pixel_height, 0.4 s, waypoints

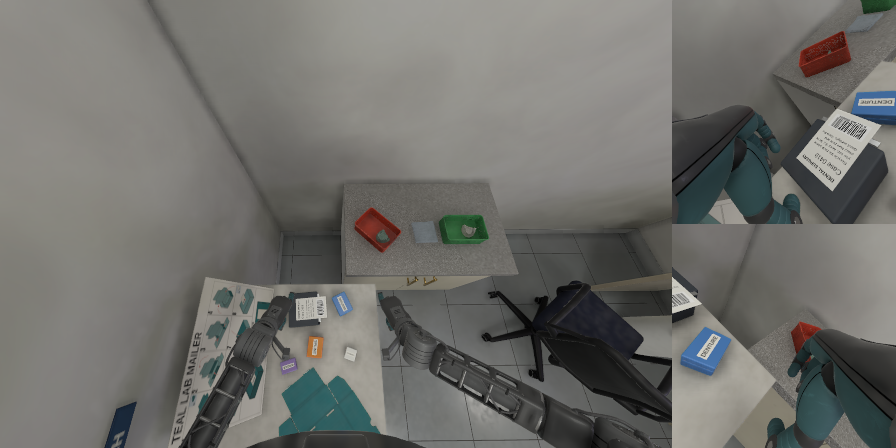R 168 855 47, 0 100 0, -26 0 96, 36, tips 15 12 111, 15 82 113, 6 44 74, -10 40 66. L -168 855 48, -1 100 -1, -27 -1 -96, 35, tips 15 -12 111, 15 -82 113, 6 -43 75, -10 -40 66. Base. Head 0 66. Camera 994, 0 91 41, 100 0 0

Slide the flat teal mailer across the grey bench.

R383311139500500500501t500500500i500500499m500500501r500500501 L293327138500500500499t500500500i500500500m500500500r499500500
